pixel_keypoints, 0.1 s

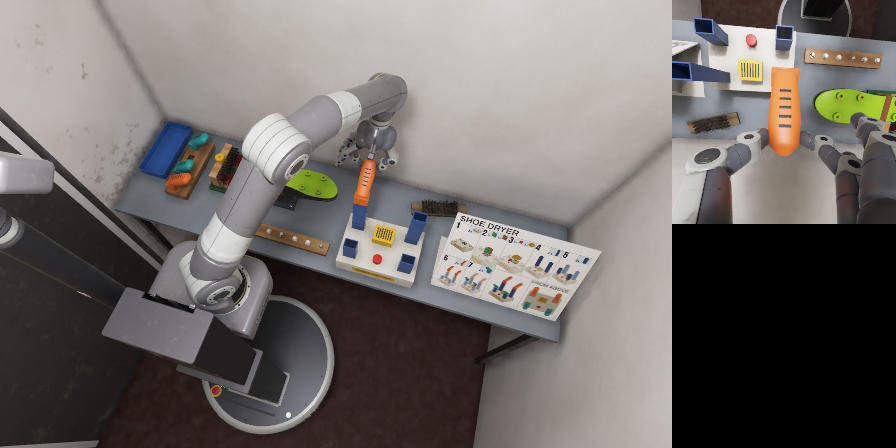R 104 -185 1244, -7 50 86, -96 -28 9, 34, tips 0 -30 175, 30 95 176, 0 28 177, -30 95 176. Base. Camera 1368, -1 -44 -90

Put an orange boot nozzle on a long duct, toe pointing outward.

R539369501542413500524405501t500498500i500500500m500502500r500500500 B500500500
